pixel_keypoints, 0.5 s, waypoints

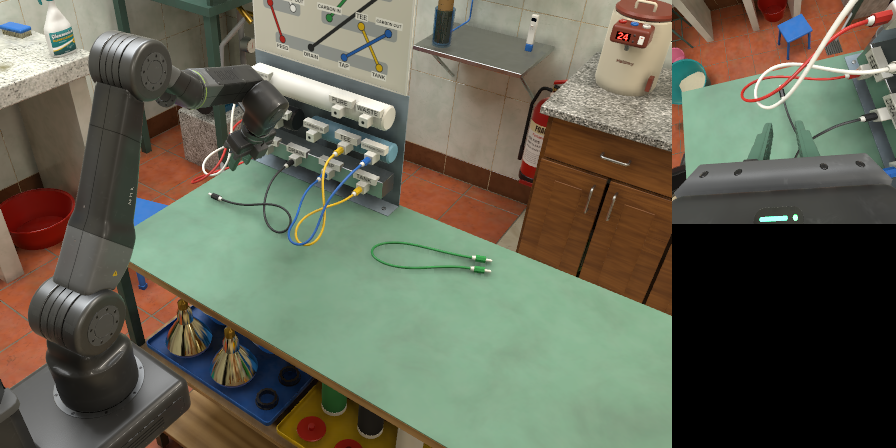R -234 -151 1542, -38 47 80, 69 -42 58, 32. Base. Camera 979, 2 -80 -60

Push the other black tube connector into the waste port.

R401399579379446570393433571
